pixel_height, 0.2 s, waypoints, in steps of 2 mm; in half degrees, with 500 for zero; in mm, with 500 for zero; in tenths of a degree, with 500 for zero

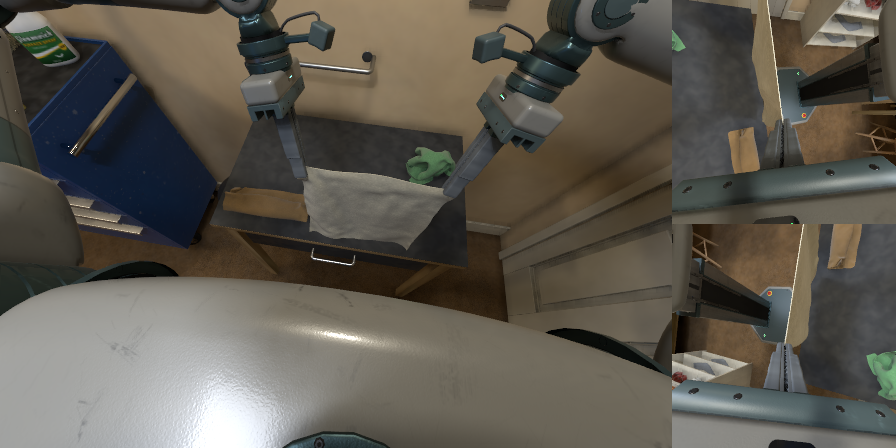R 207 375 240, -26 92 -29, 15 34 93, 2. L -66 380 285, 15 92 -37, -14 -34 -93, 2. Base. Camera 1471, 0 91 41, 100 0 0

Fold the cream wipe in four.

R451187548500500500501 L300168545500500500501 B500500500
